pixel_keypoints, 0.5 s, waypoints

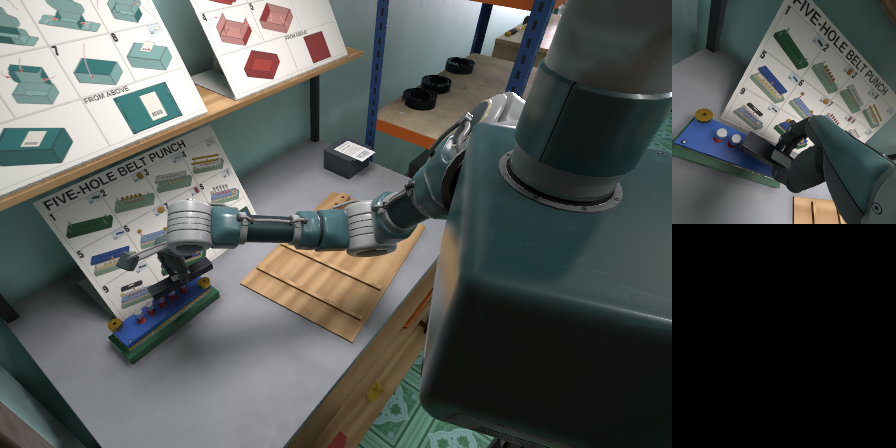R -323 104 807, -3 75 66, -68 -50 54, 20, tips 15 29 124, 24 64 125, 7 65 125, -10 43 56, -22 42 50. Base. Camera 736, 3 -75 -66

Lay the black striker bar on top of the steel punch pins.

R302531478324598487316589474t505531487i497484494m498484493r500500500l500500500 B500500500
